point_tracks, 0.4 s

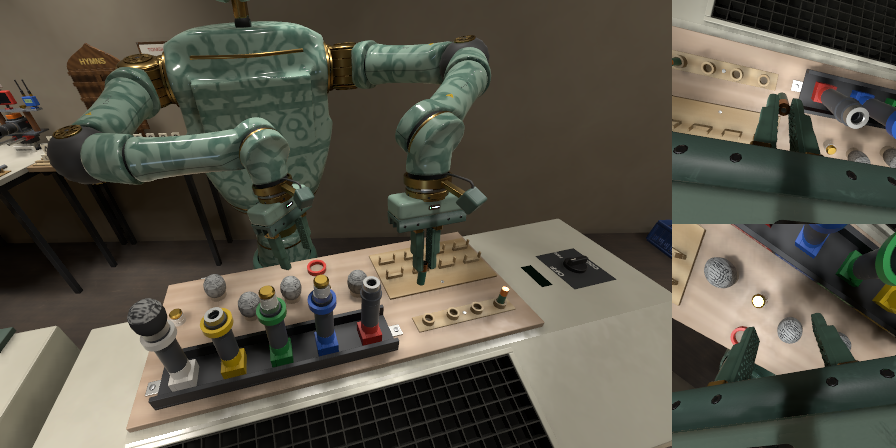R -77 56 581, 22 86 46, -53 50 -68, 58. L 149 64 507, 9 91 40, -97 16 -17, 13. Base. Camera 523, -4 -82 -58
0: (276.1, 195.9, 0.526)
1: (307.2, 240.7, 0.608)
2: (282.2, 263.7, 0.555)
10: (425.8, 192.8, 0.459)
11: (414.4, 262.4, 0.504)
12: (432.2, 258.8, 0.510)
base: (0.000, 0.000, 0.000)

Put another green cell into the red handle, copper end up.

0: (289.7, 200.7, 0.629)
1: (319.5, 238.3, 0.706)
2: (298.0, 258.9, 0.649)
10: (379.6, 173.8, 0.422)
11: (375.2, 250.2, 0.467)
12: (387.4, 248.0, 0.471)
